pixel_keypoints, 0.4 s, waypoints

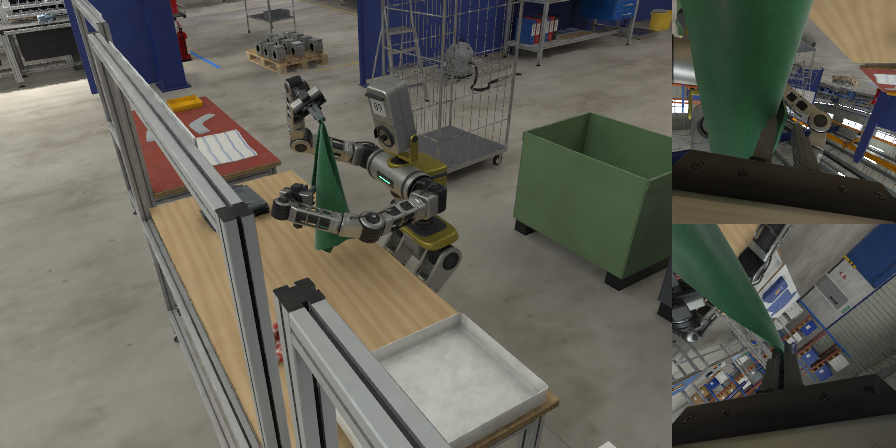R -51 -349 1746, 46 67 -58, 81 -58 -4, 3. L -93 -124 1857, 39 -37 85, -92 -15 35, 22. Base. Camera 1977, -6 -86 -51

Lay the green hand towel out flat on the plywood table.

R469313500482344500486340500 L459462506 B500500500
